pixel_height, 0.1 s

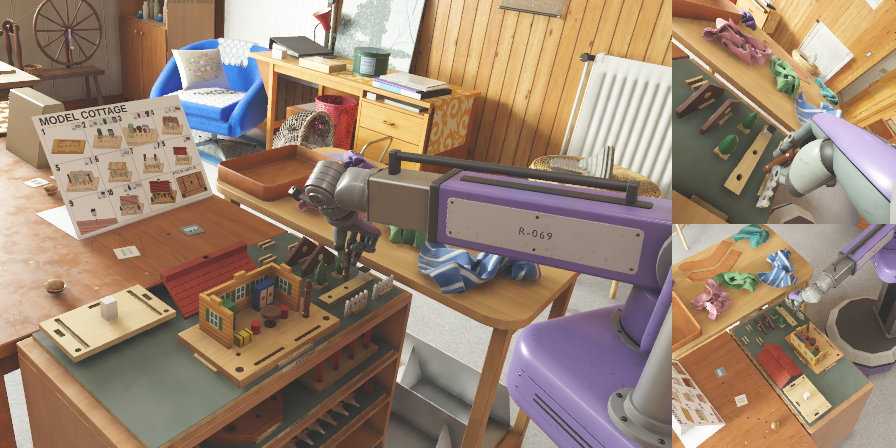R 85 574 1029, 0 100 1, 65 0 76, 5, tips 14 37 122, 24 59 122, 6 56 122, -8 29 70, -16 30 61. Base. Camera 692, 5 43 90, 99 -10 0

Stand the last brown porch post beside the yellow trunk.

R338273118500500500495t502513495i499493498m500496498r500499496l500500497 B500500500
